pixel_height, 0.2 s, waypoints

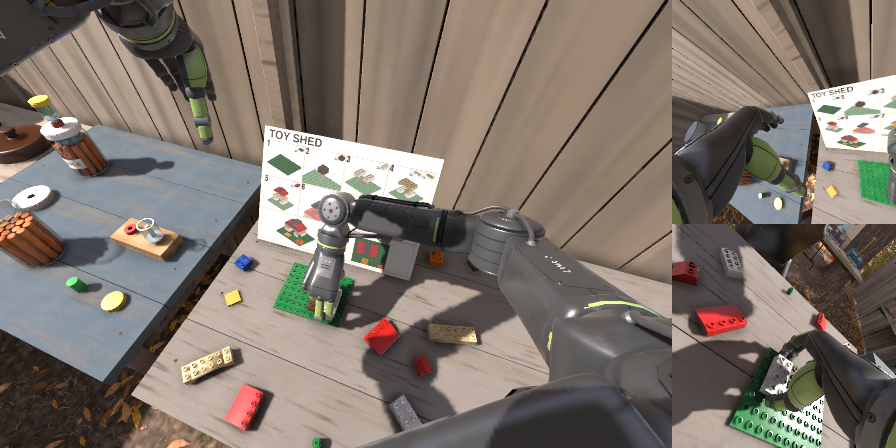R -12 623 292, -1 100 0, -29 -1 -96, 61, tips 15 4 125, 24 80 126, 7 80 125, -10 43 56, -22 41 51. L -187 222 395, 0 100 0, 26 0 -96, 96, tips 15 12 123, 21 -106 124, 4 -106 125, -13 -107 122, -28 -104 102. Base. Camera 653, 0 77 64, 100 0 0

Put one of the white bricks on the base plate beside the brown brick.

R329300031500500500510t500494500i499510500m500510500r500499502l500499502 L205112431500500500500 B500500500
